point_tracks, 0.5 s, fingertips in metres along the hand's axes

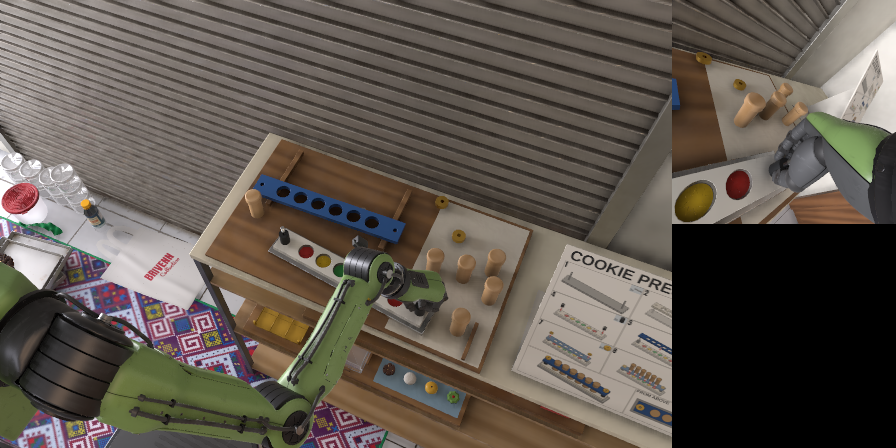R 167 161 1237, 6 60 80, 98 -20 8, 14, tips 16 32 124, 24 59 126, 7 62 126, -10 43 57. Base. Camera 1210, -4 -52 -85
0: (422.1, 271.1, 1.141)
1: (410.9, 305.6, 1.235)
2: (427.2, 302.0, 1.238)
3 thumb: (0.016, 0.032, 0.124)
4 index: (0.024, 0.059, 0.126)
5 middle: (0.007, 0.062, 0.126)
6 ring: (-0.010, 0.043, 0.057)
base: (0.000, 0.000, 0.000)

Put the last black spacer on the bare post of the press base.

0: (419.8, 268.0, 1.145)
1: (406.7, 303.4, 1.238)
2: (426.9, 298.5, 1.242)
3 thumb: (0.016, 0.027, 0.125)
4 index: (0.024, 0.064, 0.126)
5 middle: (0.007, 0.067, 0.126)
